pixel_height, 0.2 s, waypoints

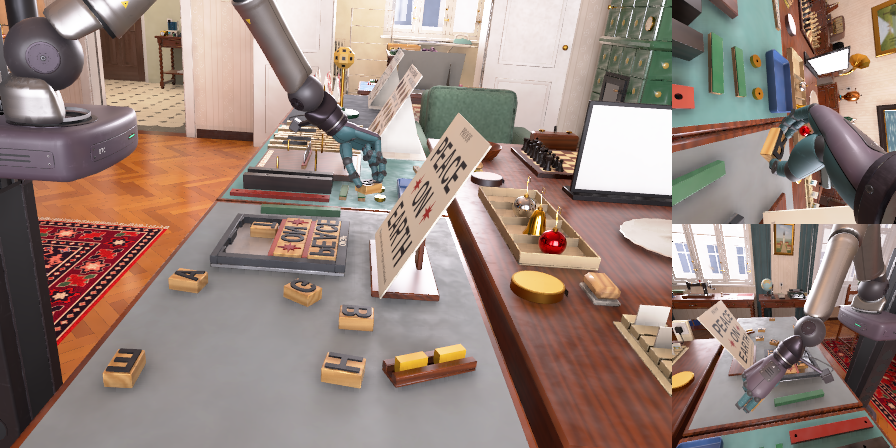R 91 350 1186, 34 86 -37, 75 -1 67, 45, tips 15 17 124, 24 78 125, 7 75 125, -10 43 56, -22 42 51. Base. Camera 434, 2 36 93, 100 -5 0

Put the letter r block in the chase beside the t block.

R344175083498453500485t501511498i498493499m500496499r500501500l500500500 B500500500
